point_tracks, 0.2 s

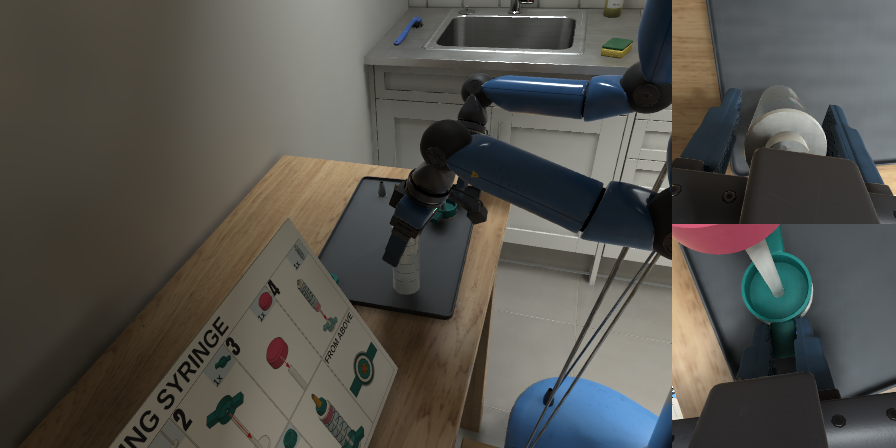R 252 -68 1205, -24 97 9, -84 -25 48, 21. L 116 37 966, -20 67 71, 54 -53 66, 67. Base. Camera 696, -9 -81 -58
0: (465.6, 137.6, 1.194)
1: (460.0, 193.9, 1.195)
2: (442.4, 189.6, 1.215)
10: (423.0, 195.1, 0.880)
11: (412.5, 230.5, 0.994)
12: (389.5, 258.4, 0.937)
base: (0.000, 0.000, 0.000)

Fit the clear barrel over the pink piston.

0: (465.3, 138.0, 1.195)
1: (455.2, 193.2, 1.201)
2: (446.6, 191.1, 1.211)
10: (422.8, 195.2, 0.881)
11: (409.4, 234.2, 0.987)
12: (392.7, 254.4, 0.945)
